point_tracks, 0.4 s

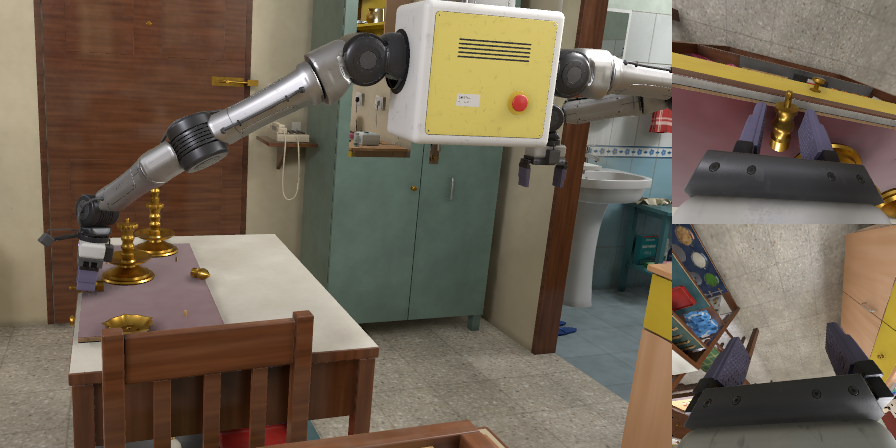R 557 -114 1777, -6 97 23, 97 0 26, 94. L -581 134 1520, -22 96 17, -37 -25 90, 42. Base. Camera 560, 6 -97 -23
0: (546.1, 136.8, 1.749)
1: (521.3, 180.7, 1.763)
2: (558.5, 181.3, 1.792)
10: (93.1, 231.3, 1.499)
11: (84.5, 276.5, 1.548)
12: (85.2, 285.2, 1.492)
base: (0.000, 0.000, 0.000)

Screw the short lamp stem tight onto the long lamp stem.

0: (546.0, 136.8, 1.749)
1: (521.3, 180.7, 1.763)
2: (558.4, 181.4, 1.792)
10: (93.4, 234.7, 1.501)
11: (84.6, 279.7, 1.550)
12: (85.3, 288.5, 1.494)
